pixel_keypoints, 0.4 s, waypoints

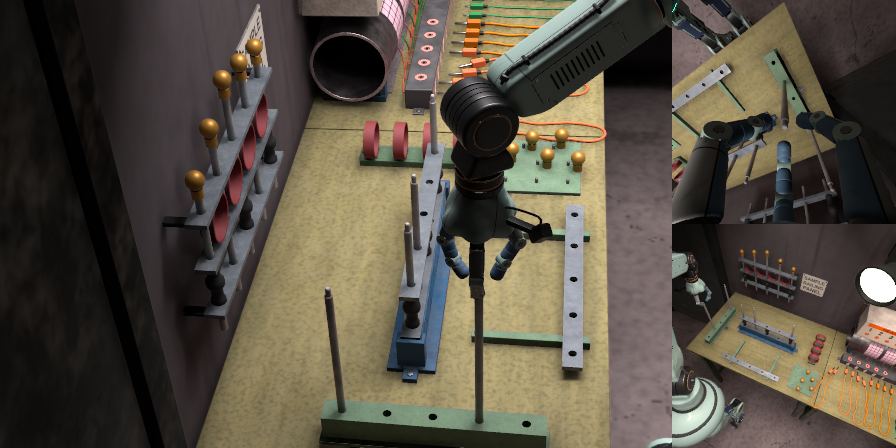R 188 69 1469, 8 78 63, -94 28 -22, 33, tips 0 -24 146, 21 12 147, -22 13 146. Base. Camera 1319, -8 -78 -63

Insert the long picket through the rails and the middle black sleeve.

R640531530655625528627638530t500506500i494496500m504497500 B500500500
